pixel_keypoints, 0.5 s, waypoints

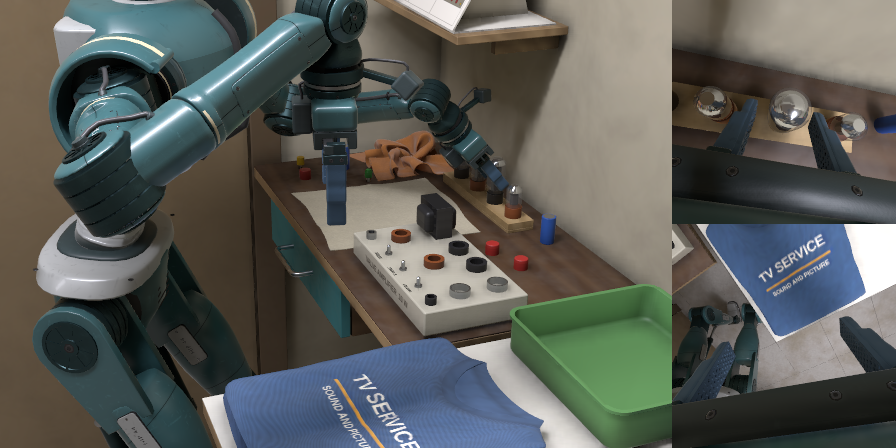R -2 -36 1174, 1 91 42, 5 42 -91, 110. L 291 -88 1894, 61 61 50, 31 40 -86, 55. Base. Camera 1567, -1 -91 -41

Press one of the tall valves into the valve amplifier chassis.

R496302500 L628379506672453506654430506 B500500500
